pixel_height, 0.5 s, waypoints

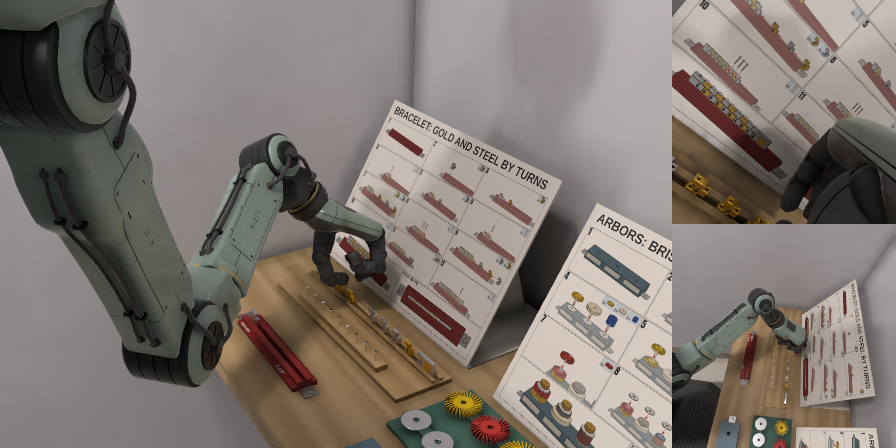R 16 708 1187, 6 99 -13, 92 -1 40, 2, tips 22 41 128, 24 72 131, 8 53 90, -14 49 80. Camera 756, -1 45 89, 100 2 0

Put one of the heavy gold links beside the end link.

R353300016500500500501t500499500i500500500m500500500r500499499
